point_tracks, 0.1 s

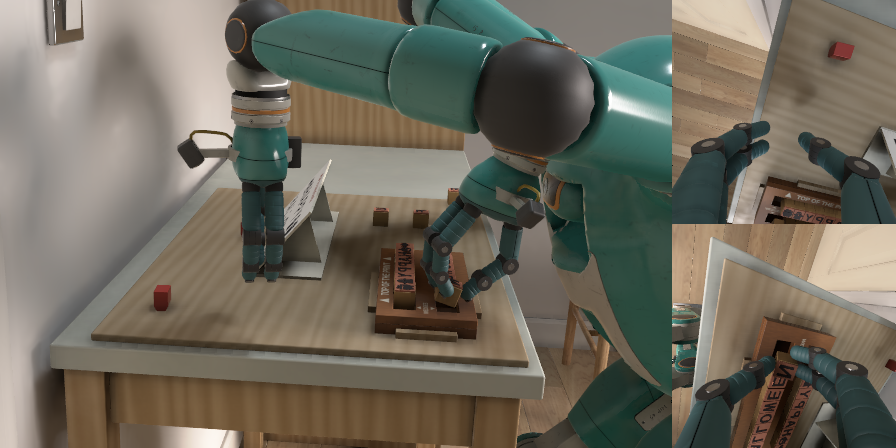R 133 66 954, -39 88 27, -88 -28 -38, 17, tips 0 -17 145, 12 15 146, -12 19 146. L -82 38 916, -4 96 28, -18 -28 94, 31, tips 0 24 146, 12 -23 147, -12 -24 147. Base. Camera 382, 3 -96 -28
0: (503.8, 186.0, 0.921)
1: (469.4, 286.7, 0.961)
2: (441.5, 278.3, 0.947)
3: (0.000, -0.017, 0.145)
4: (0.012, 0.015, 0.146)
5: (-0.012, 0.019, 0.146)
10: (259.2, 147.8, 0.883)
11: (255.4, 251.5, 0.940)
12: (259.7, 266.7, 0.893)
13: (0.000, 0.024, 0.146)
14: (0.012, -0.023, 0.147)
15: (-0.012, -0.024, 0.147)
base: (0.000, 0.000, 0.000)

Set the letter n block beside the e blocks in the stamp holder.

0: (504.6, 188.1, 0.922)
1: (465.0, 287.0, 0.959)
2: (448.1, 282.1, 0.951)
3: (0.000, -0.015, 0.145)
4: (0.012, 0.014, 0.145)
5: (-0.012, 0.016, 0.146)
